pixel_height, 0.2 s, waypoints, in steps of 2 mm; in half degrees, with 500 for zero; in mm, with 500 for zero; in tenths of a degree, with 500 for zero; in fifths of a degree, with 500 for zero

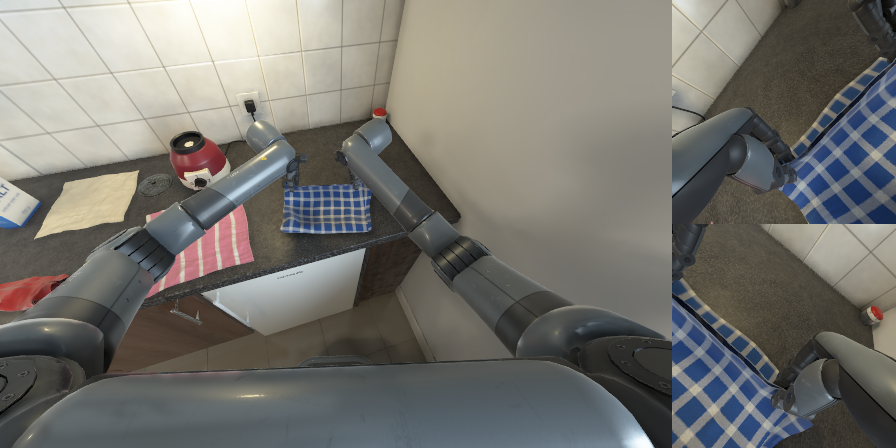R 65 546 545, 4 97 -22, -17 23 96, 0, tips 17 35 124, 24 51 125, 6 51 126, -13 47 121. L -143 543 533, -2 98 -21, -12 -22 -97, 0, tips 17 -36 124, 24 -53 125, 6 -51 126, -13 -47 121. Base. Head -2 55. Camera 1511, 0 82 57, 100 0 0

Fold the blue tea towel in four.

R354183483500500500501t503527489i499485493m500490495r500500500 L292184484t503472488i499515493m500510495r500500500 B500500500
